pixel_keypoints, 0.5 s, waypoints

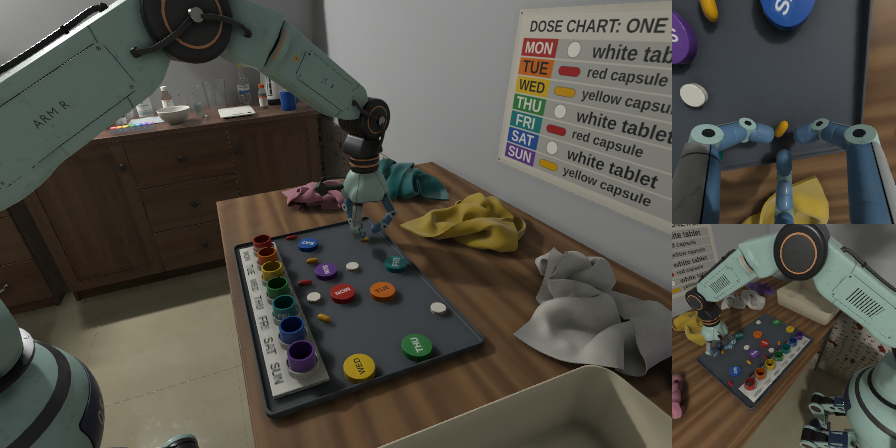R 64 19 820, 5 87 49, 38 -47 80, 25, tips 0 -21 132, 17 10 132, -17 10 132. Camera 1220, -6 -88 -48

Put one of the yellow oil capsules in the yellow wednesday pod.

R527448512525528515531516507t500500500i500500500m501500500
